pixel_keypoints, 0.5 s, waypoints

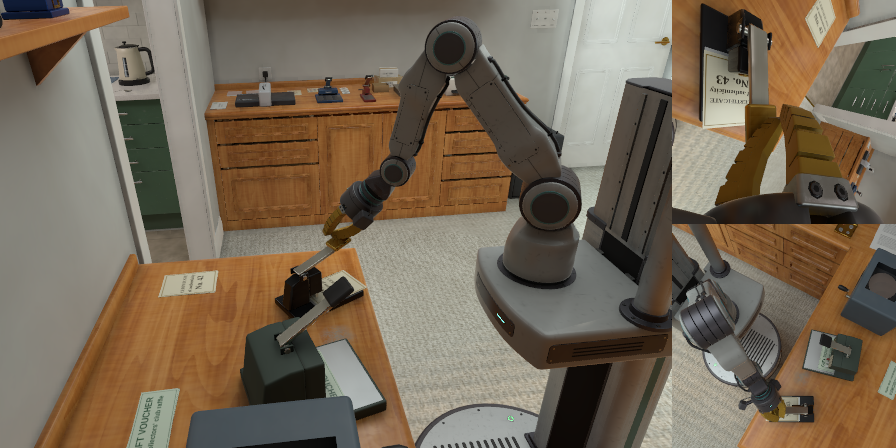R -14 20 1173, -59 57 57, -71 -70 -5, 1. Camera 610, -2 -89 -46

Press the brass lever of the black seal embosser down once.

R527483515501532514493519514
